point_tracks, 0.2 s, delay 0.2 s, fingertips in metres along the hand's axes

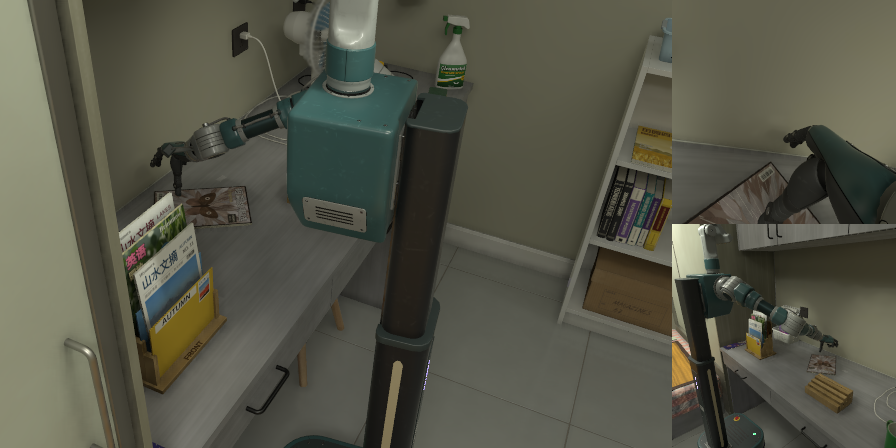R -441 -122 1797, -36 72 59, -60 -66 45, 96, tips 15 -13 123, 23 106 124, 6 107 126, -10 40 66, -21 39 59. Base. Camera 1808, 6 -81 -58
0: (176.3, 139.6, 1.726)
1: (177.0, 190.4, 1.771)
2: (155.1, 162.2, 1.823)
3 thumb: (0.015, -0.013, 0.123)
4 index: (0.023, 0.106, 0.124)
5 middle: (0.006, 0.107, 0.126)
6 ring: (-0.010, 0.040, 0.066)
7 little: (-0.021, 0.039, 0.059)
base: (0.000, 0.000, 0.000)

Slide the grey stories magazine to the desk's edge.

0: (185.0, 132.1, 1.714)
1: (198.2, 177.8, 1.789)
2: (163.2, 155.1, 1.811)
3 thumb: (0.014, -0.013, 0.123)
4 index: (0.024, 0.106, 0.124)
5 middle: (0.005, 0.107, 0.126)
6 ring: (-0.010, 0.040, 0.065)
